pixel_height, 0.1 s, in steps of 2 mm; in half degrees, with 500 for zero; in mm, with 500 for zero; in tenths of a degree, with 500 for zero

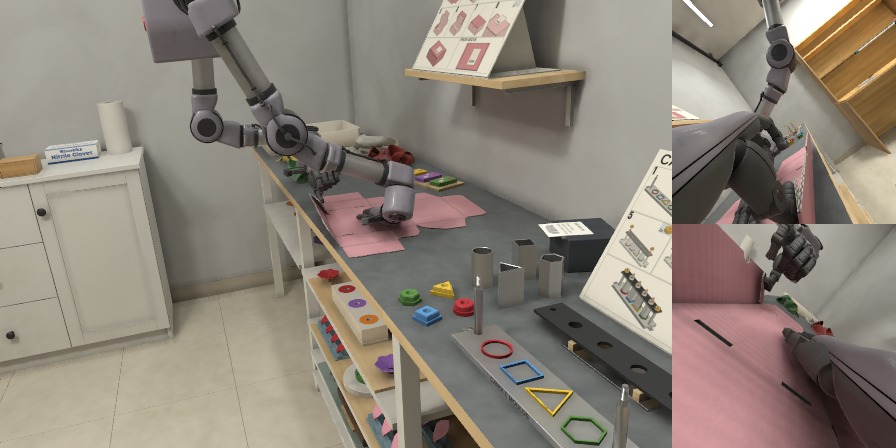R 72 562 1447, -6 94 33, -19 -33 92, 29, tips 56 104 74, 30 143 97, 5 154 102, -20 145 97, -44 120 88. L -73 451 1514, 18 74 -64, -20 67 71, 26, tips 15 -18 109, 23 -75 110, 5 -44 74, -11 -40 66, -27 -38 59. Base. Camera 1318, -3 33 94, 100 8 0

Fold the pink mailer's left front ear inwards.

R376242374495499500485t500500500i499497503m500488512r500498502l500501498 L322198433500500500499t501500501i500500500m500500499r500500499l500500499 B500500500
